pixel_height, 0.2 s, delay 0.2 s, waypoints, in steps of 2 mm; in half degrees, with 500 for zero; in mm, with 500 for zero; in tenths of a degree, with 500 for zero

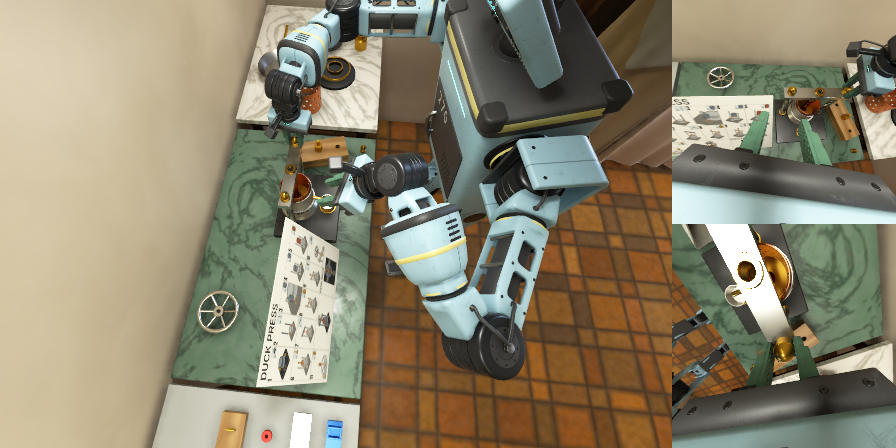R -128 767 582, 0 100 1, -96 0 27, 28. L -21 604 320, -62 75 23, 35 0 94, 42. Base. Camera 1801, 0 93 37, 100 0 0

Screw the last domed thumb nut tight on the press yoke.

R294140517500608501497 L326191598 B500500500
